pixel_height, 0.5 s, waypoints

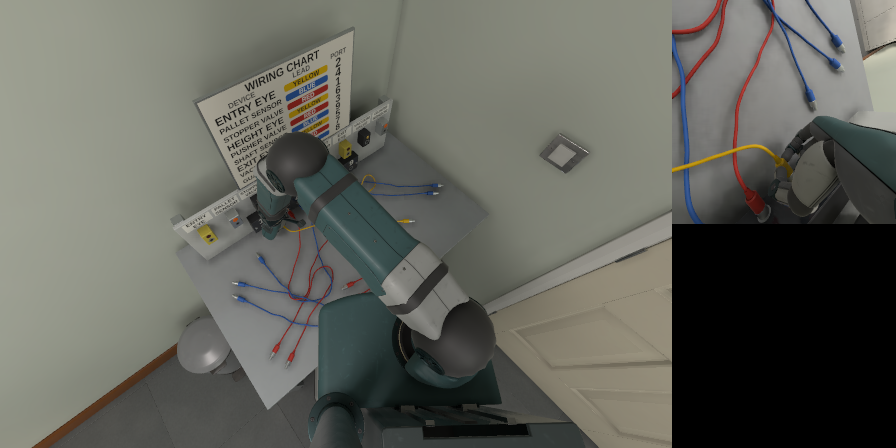R -190 893 479, 19 73 66, -61 61 -51, 3, tips 17 33 107, 18 58 108, 7 45 63. Camera 941, 0 88 47, 100 0 0

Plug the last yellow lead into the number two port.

R280221050500500501497t500508496i502492496m500500500
